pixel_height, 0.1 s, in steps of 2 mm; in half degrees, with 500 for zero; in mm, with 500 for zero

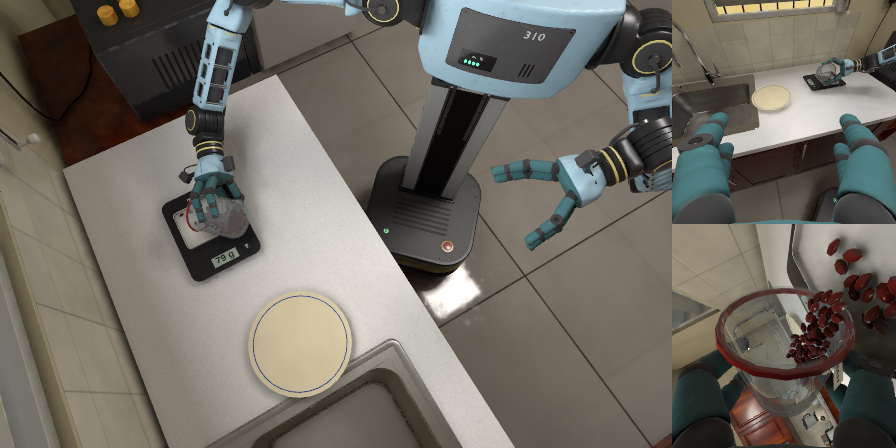R -253 903 377, 21 21 -95, 38 88 28, 71, tips 19 -42 131, 19 45 131, -19 45 131, -19 -44 131. L 303 697 308, -86 44 -26, -27 5 96, 112, tips 19 66 131, 19 -66 131, -19 -66 131, -19 66 131. Camera 1895, 0 93 37, 100 0 0

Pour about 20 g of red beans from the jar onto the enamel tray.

R215217496497500489485t500519498i500471496m500470496r500529496 L515205599500500500500
